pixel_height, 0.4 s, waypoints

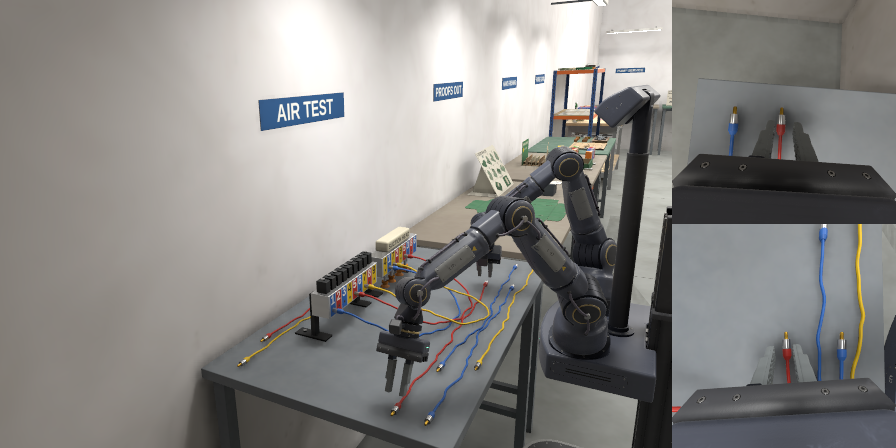R 506 694 1736, 17 90 39, 92 0 -39, 24. L 111 692 1041, -22 91 -36, -86 0 52, 24. Base. Camera 746, -1 27 96, 100 4 0

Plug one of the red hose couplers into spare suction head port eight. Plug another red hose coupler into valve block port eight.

R485272050500503500500 L396391050499497500500 B500500500
